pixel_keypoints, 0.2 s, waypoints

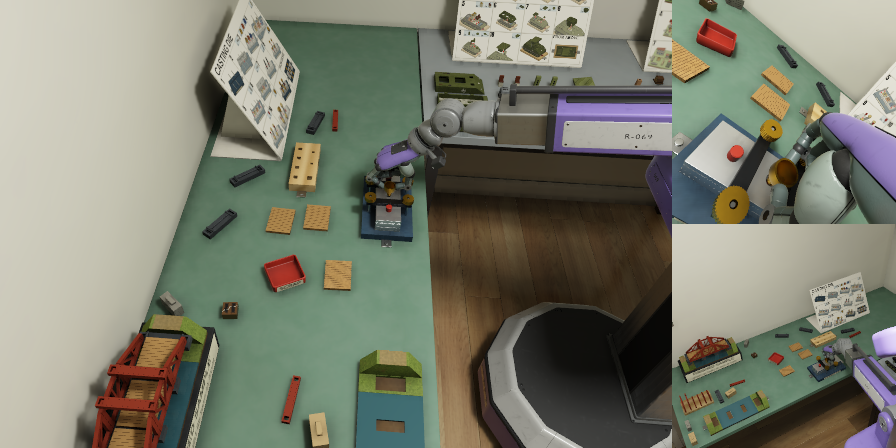R 127 -83 1287, 1 69 73, -99 -7 8, 6, tips 18 28 104, 18 66 105, 7 32 72, -8 28 67, -17 31 59. Base. Camera 975, 2 -66 -75

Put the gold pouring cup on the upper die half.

R555389501556448502548447501t500503499i501495497m500500500r500500498l501500501 B500500500
